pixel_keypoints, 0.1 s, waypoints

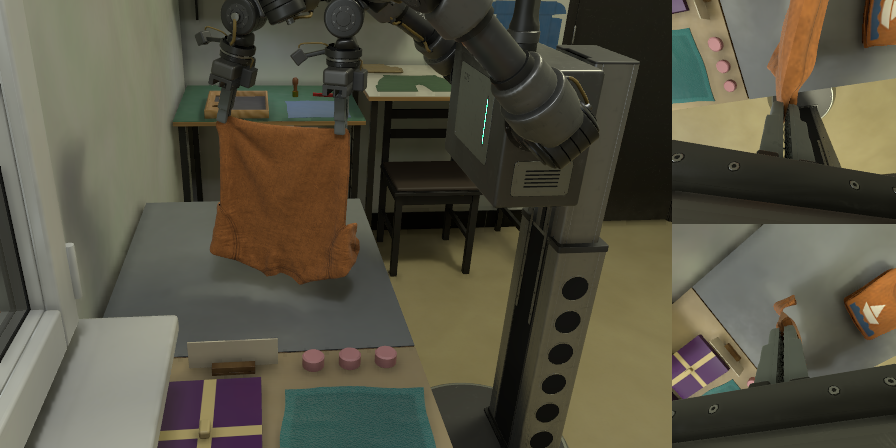R -228 -221 1292, -27 84 47, 27 -40 88, 3. L 9 -188 1235, -3 90 43, 27 -41 87, 4. Base. Camera 770, 3 -90 -43

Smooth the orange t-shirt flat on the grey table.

R398252496385338498388335494 L507260502506349504503355500 B500500500
